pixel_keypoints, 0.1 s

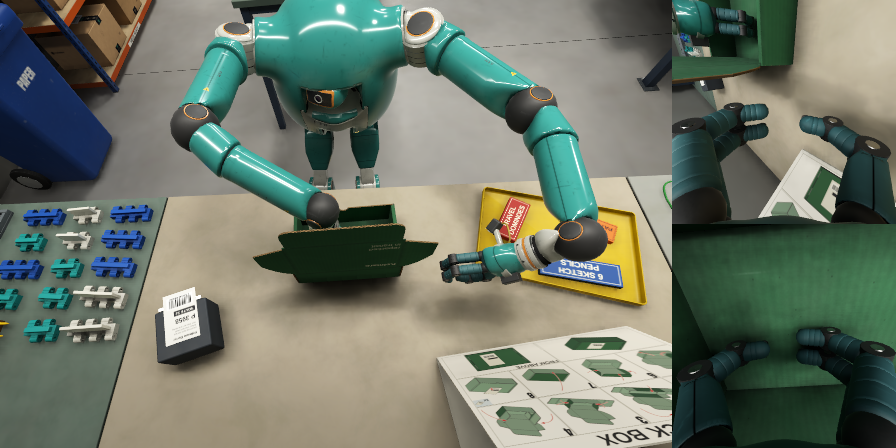R -7 82 844, 9 46 88, 100 -7 -7, 25, tips 0 -23 127, 12 20 128, -12 20 129. L 240 111 677, -64 37 67, 77 27 58, 30, tips 0 24 130, 12 -23 130, -12 -23 131. Base. Camera 785, -9 -45 -89

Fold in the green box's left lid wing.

R491519515490548513504546514t500505500i500497500m500497500 L669553499619580496607575502t500500500i500501500m500500500 B500500500
